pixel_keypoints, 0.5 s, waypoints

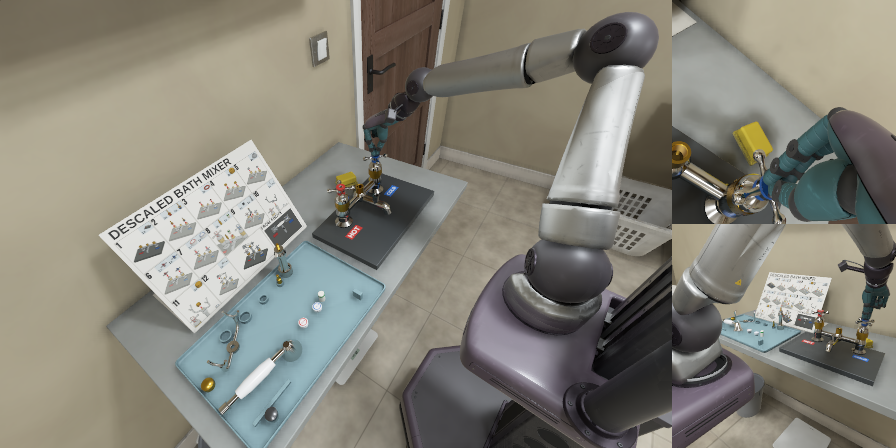R 120 -220 933, 8 70 71, -82 -36 44, 0, tips 15 43 124, 24 50 125, 6 50 125, -10 41 61, -21 40 56. Base. Camera 1504, -9 -70 -71

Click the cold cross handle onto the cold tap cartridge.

R540341511542398509537395509t501511497i498495498m499495498r499501496l500500497 B500500500
